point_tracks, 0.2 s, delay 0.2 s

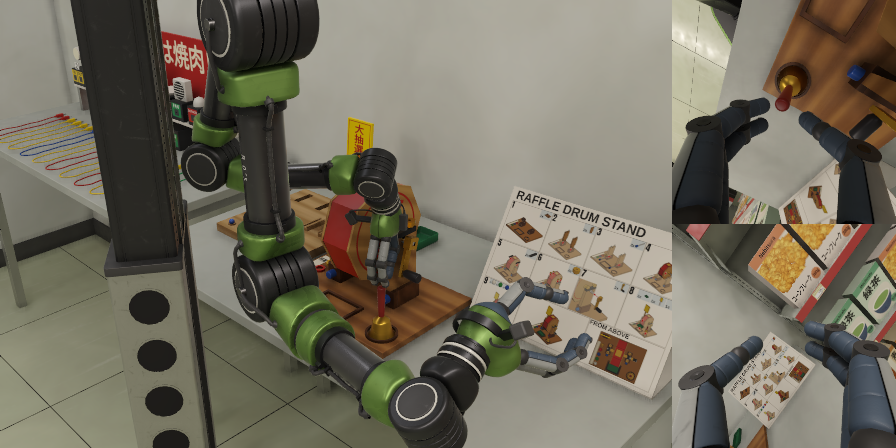R 291 123 955, 92 -15 36, 27 92 -30, 42, tips 0 -30 145, 12 29 147, -12 29 147. L 98 104 1528, -2 96 28, 42 -25 87, 30, tips 0 24 145, 12 -22 146, -12 -23 147. Base. Camera 905, -3 -90 -43
0: (484.5, 339.8, 0.913)
1: (556.6, 296.8, 0.965)
2: (574.2, 343.8, 0.946)
3: (0.000, -0.030, 0.145)
4: (0.012, 0.029, 0.147)
5: (-0.012, 0.029, 0.147)
10: (385.8, 217.4, 1.494)
11: (387.8, 270.7, 1.550)
12: (378.9, 278.2, 1.506)
13: (0.000, 0.024, 0.145)
14: (0.012, -0.022, 0.146)
15: (-0.012, -0.023, 0.147)
base: (0.000, 0.000, 0.000)

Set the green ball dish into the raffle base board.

0: (484.7, 339.8, 0.913)
1: (556.8, 297.0, 0.965)
2: (574.3, 343.8, 0.946)
5: (-0.012, 0.030, 0.147)
10: (392.8, 190.1, 1.489)
11: (403.8, 243.4, 1.568)
12: (411.7, 253.5, 1.440)
13: (0.000, 0.065, 0.145)
14: (0.012, -0.064, 0.147)
15: (-0.012, -0.064, 0.146)
